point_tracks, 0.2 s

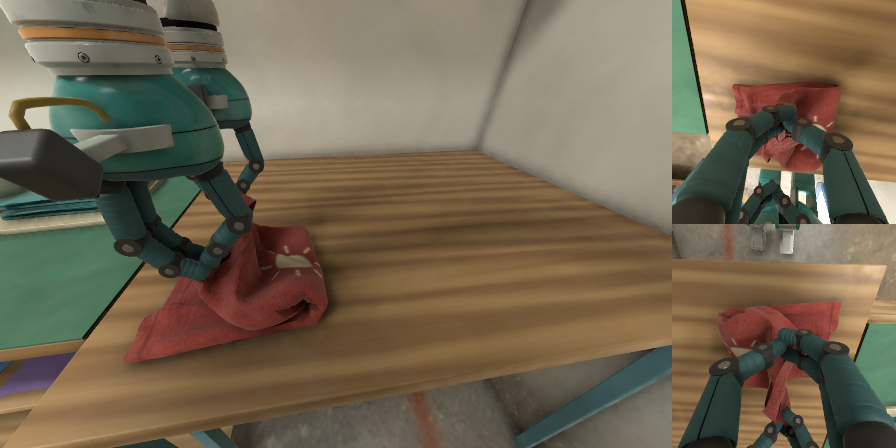R -126 33 213, 0 82 57, -98 13 -18, 0, tips 0 -6 141, 12 2 144, -12 2 144. L -148 -46 322, -1 83 56, 97 -13 20, 0, tips 0 6 145, 12 5 143, -12 -7 147. Base. Head -6 34. Camera 257, 0 -82 -57
0: (139.9, 121.8, 0.145)
1: (213.6, 256.5, 0.215)
2: (190.8, 259.8, 0.211)
3: (0.000, -0.006, 0.141)
4: (0.012, 0.002, 0.144)
5: (-0.012, 0.002, 0.144)
10: (206.2, 94.9, 0.255)
11: (239.8, 190.1, 0.324)
12: (225.0, 191.4, 0.320)
13: (0.000, 0.006, 0.145)
14: (0.012, 0.005, 0.143)
15: (-0.012, -0.007, 0.147)
base: (0.000, 0.000, 0.000)
head: (-0.099, 0.601)

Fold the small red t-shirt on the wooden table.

0: (137.1, 124.2, 0.148)
1: (235.6, 253.1, 0.222)
2: (161.4, 262.1, 0.211)
3: (0.000, -0.035, 0.145)
4: (0.012, 0.035, 0.146)
5: (-0.012, 0.034, 0.147)
10: (205.9, 95.1, 0.255)
11: (239.5, 190.2, 0.324)
12: (224.7, 191.5, 0.320)
13: (0.000, -0.020, 0.129)
14: (0.012, 0.017, 0.136)
15: (-0.012, 0.017, 0.134)
